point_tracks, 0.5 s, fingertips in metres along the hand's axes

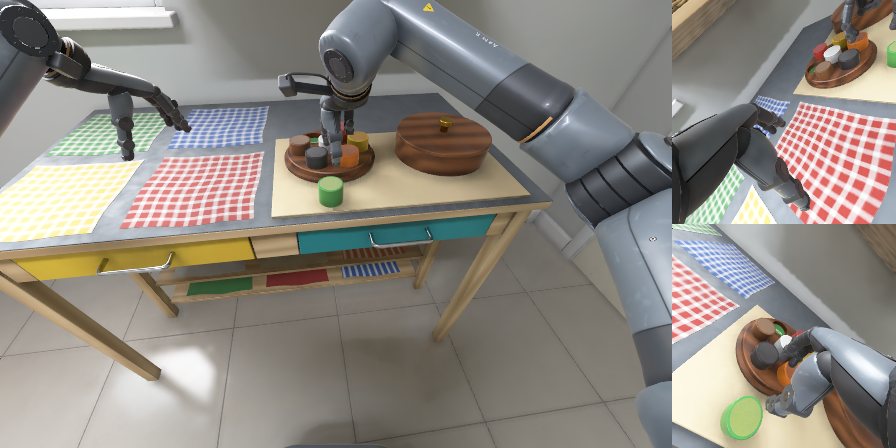R -5 -150 538, 1 70 71, -12 -71 70, 58, tips 17 9 123, 27 84 125, 6 84 124, -13 40 66. L -332 -159 504, 0 71 71, -42 65 -64, 96, tips 17 13 122, 29 -106 123, 6 -107 125, -18 -107 121. Base. Head 0 45. Camera 1150, 0 -71 -71
0: (331.8, 81.7, 0.453)
1: (335.2, 157.6, 0.511)
2: (330.5, 137.3, 0.566)
3 thumb: (0.017, 0.009, 0.123)
4 index: (0.027, 0.084, 0.125)
5 middle: (0.006, 0.084, 0.124)
6 ring: (-0.013, 0.040, 0.066)
10: (118.4, 64.2, 0.419)
11: (126.8, 151.9, 0.467)
12: (179.7, 123.9, 0.542)
13 thumb: (0.017, 0.013, 0.122)
14 index: (0.029, -0.106, 0.123)
15 middle: (0.006, -0.107, 0.125)
16 ring: (-0.018, -0.107, 0.121)
base: (0.000, 0.000, 0.000)
head: (-0.002, 0.785)

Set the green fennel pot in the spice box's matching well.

0: (328.0, 118.4, 0.441)
1: (331.9, 192.1, 0.498)
2: (327.3, 168.0, 0.553)
10: (118.3, 64.1, 0.419)
11: (126.7, 151.9, 0.467)
12: (179.6, 123.8, 0.541)
head: (0.000, 0.785)
